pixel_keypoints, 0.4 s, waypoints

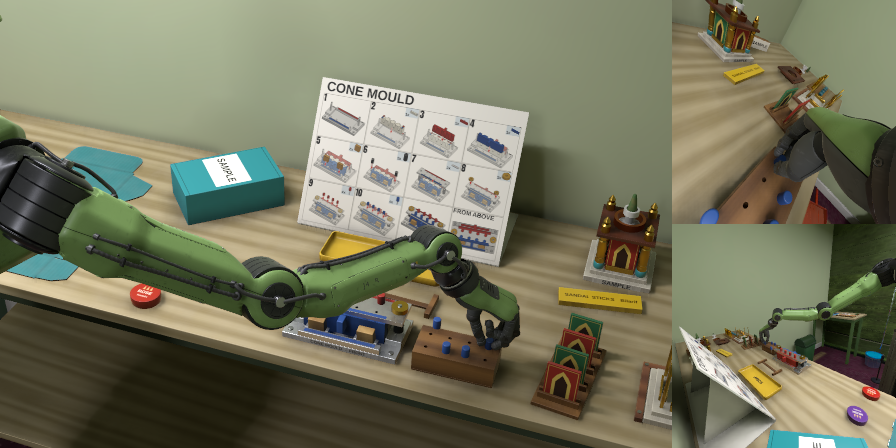R 257 193 1677, -1 82 58, 100 4 -4, 7, tips 15 35 125, 24 57 126, 6 57 126, -10 40 64. Base. Camera 1180, 1 -82 -57

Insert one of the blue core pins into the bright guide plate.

R658584500645667500657668500t500505499i500498499m500498499r500500497 B500500500
